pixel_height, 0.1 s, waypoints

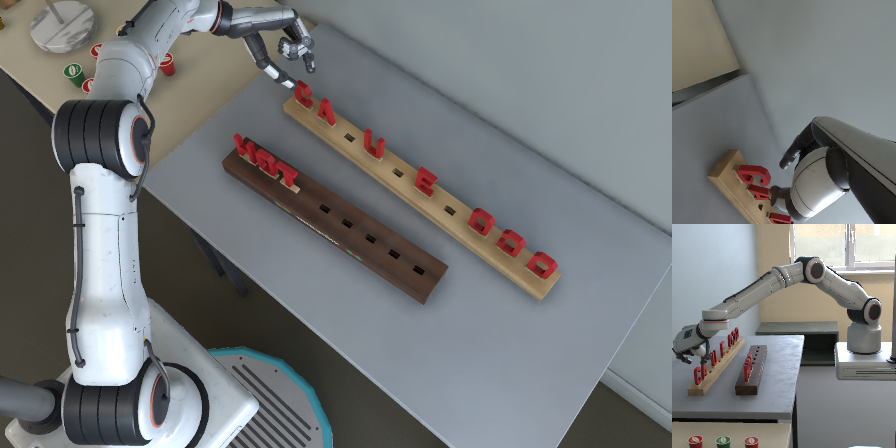R -99 902 799, 51 76 -41, 67 -6 74, 18, tips 21 39 177, 21 94 178, 9 62 105, -14 58 93, -30 55 85. Base. Camera 1035, -2 90 43, 100 2 0

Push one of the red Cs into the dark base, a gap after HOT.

R299075124500499500492t500505500i500494500m500500500r500500500l500500499 B500500500
